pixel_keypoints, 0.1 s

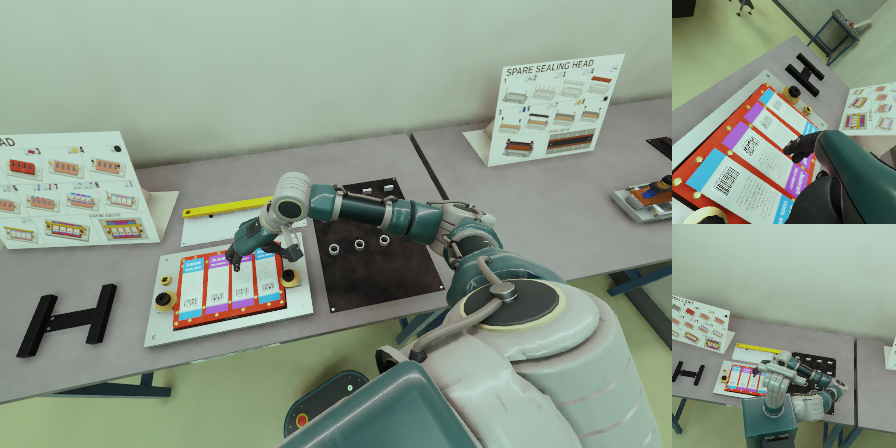R -179 85 633, -1 53 85, -97 19 -13, 96, tips 15 -13 123, 23 105 124, 6 106 125, -10 40 66, -21 39 60. Base. Head -30 56. Camera 1541, 0 -56 -83

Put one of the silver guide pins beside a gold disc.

R413511506449541504403554506t500506501i500490501m500494500r500500500l500500500 B500500500 E501499
